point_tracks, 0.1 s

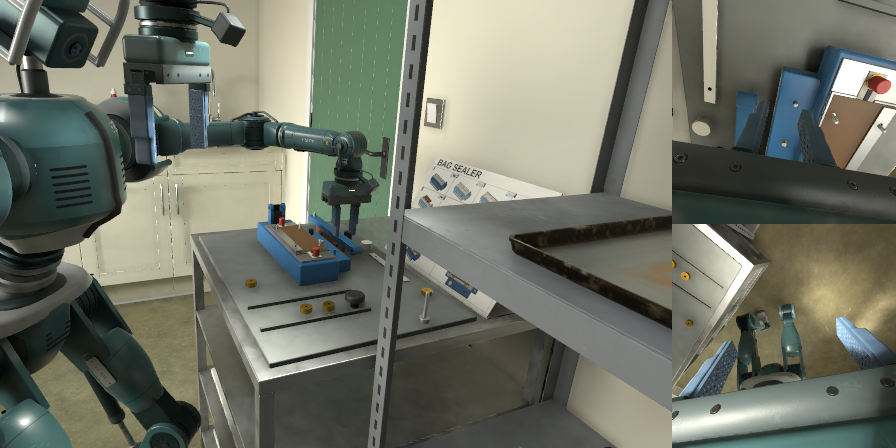R -196 -96 566, -5 95 31, -20 30 -93, 110. L 20 15 1135, -6 94 32, -91 8 -42, 34. Base. Camera 481, 5 -95 -31
0: (168.4, 38.4, 0.529)
1: (199.6, 137.5, 0.627)
2: (142.7, 152.6, 0.506)
10: (346.6, 181.4, 1.097)
11: (333.1, 230.3, 1.124)
12: (352.9, 228.4, 1.146)
base: (0.000, 0.000, 0.000)

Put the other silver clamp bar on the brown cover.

0: (168.6, 38.6, 0.529)
1: (199.7, 137.6, 0.627)
2: (142.9, 152.7, 0.506)
10: (366.2, 189.7, 1.105)
11: (352.5, 237.9, 1.133)
12: (371.9, 235.9, 1.155)
